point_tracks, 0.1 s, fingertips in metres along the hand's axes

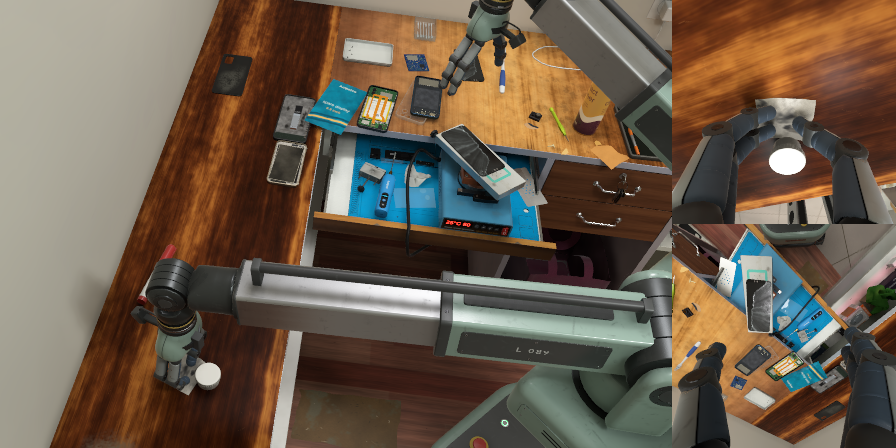R 273 -299 1349, -9 64 76, -77 44 -46, 126, tips 0 -75 146, 12 74 147, -12 74 147. L -258 245 1168, -9 65 76, 44 -65 61, 18, tips 0 18 145, 12 -17 146, -12 -17 146. Camera 1086, 9 -64 -76
0: (489.6, 18.1, 1.257)
1: (498.1, 58.8, 1.382)
2: (447.9, 84.0, 1.315)
3 thumb: (0.000, -0.075, 0.146)
4 index: (0.012, 0.074, 0.147)
5 middle: (-0.012, 0.074, 0.147)
10: (177.9, 329.6, 1.077)
11: (190.2, 358.3, 1.179)
12: (177.4, 375.6, 1.156)
13 thumb: (0.000, 0.018, 0.145)
14 index: (0.012, -0.017, 0.146)
15 middle: (-0.012, -0.017, 0.146)

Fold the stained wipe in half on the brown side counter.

0: (489.4, 18.0, 1.257)
1: (497.9, 58.7, 1.382)
2: (447.8, 84.0, 1.315)
10: (178.0, 326.0, 1.086)
11: (190.4, 354.6, 1.189)
12: (177.4, 372.1, 1.165)
13 thumb: (0.000, 0.018, 0.146)
14 index: (0.012, -0.017, 0.147)
15 middle: (-0.012, -0.017, 0.147)
